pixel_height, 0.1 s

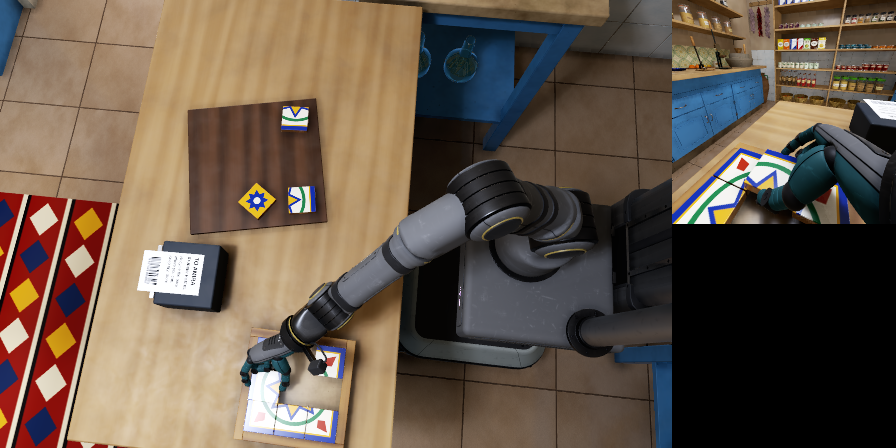R -139 984 -32, -8 72 -69, -99 0 12, 34, tips 13 8 104, 13 71 105, 5 38 53. Base. Camera 1032, -1 97 26, 100 1 0

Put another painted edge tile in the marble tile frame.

R265382044500499501485t500510499i501490499m500500500 B500500500
